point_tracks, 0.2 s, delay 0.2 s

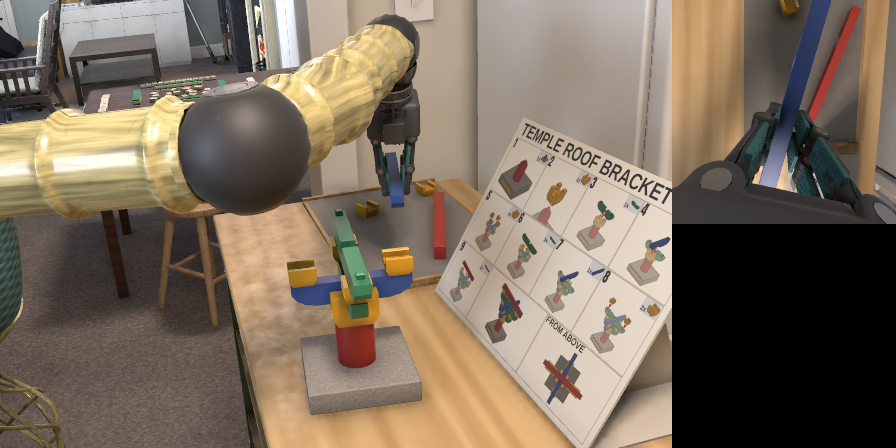R 95 -75 1215, 8 78 62, 100 -7 -4, 20. Camera 560, -7 -92 -38
0: (391.2, 112.1, 1.141)
1: (381.6, 177.7, 1.216)
2: (406.1, 176.0, 1.214)

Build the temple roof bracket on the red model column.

0: (362.5, 92.3, 1.056)
1: (368.1, 162.5, 1.133)
2: (386.9, 164.4, 1.118)
